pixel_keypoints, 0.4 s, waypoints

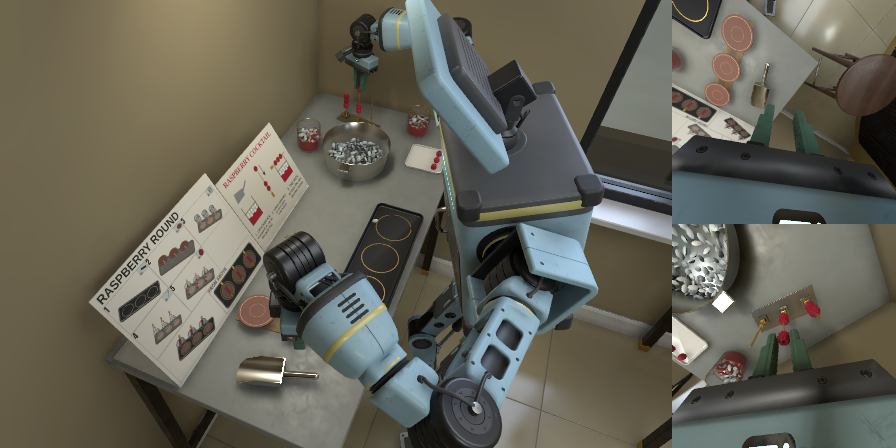R 83 -478 1743, -2 69 72, -69 -53 49, 18. L -64 195 889, -1 67 74, -1 74 -67, 27. Base. Camera 1970, 1 -68 -74

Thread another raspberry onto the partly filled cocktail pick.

R525256511526305512520300509 B500500500
